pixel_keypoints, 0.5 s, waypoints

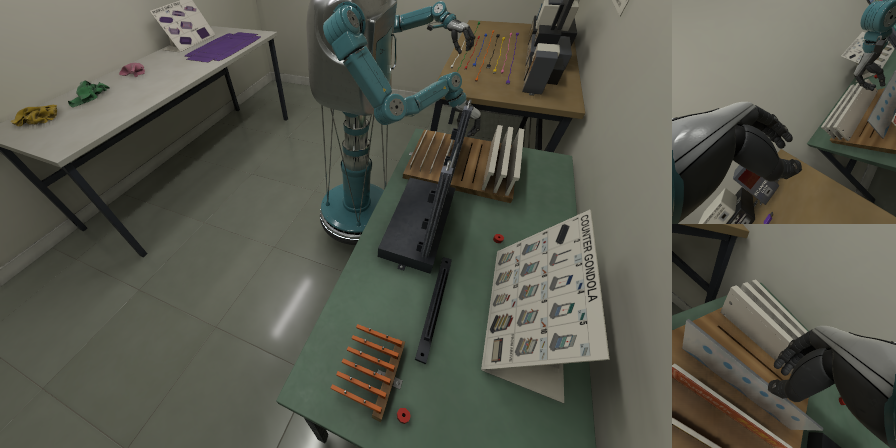R 542 -386 1284, 5 67 74, 91 27 -31, 18, tips 15 30 125, 24 63 125, 7 63 125. L 605 -826 1447, 34 87 36, -49 -16 86, 30, tips 15 -25 125, 23 -70 125, 6 -69 125. Base. Camera 1600, -5 -67 -74

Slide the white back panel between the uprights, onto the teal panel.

R634323507621362508633365505t500499499i501500500m500500500 L621197500621242504631235496t500501500i500500500m500500500 B500500500
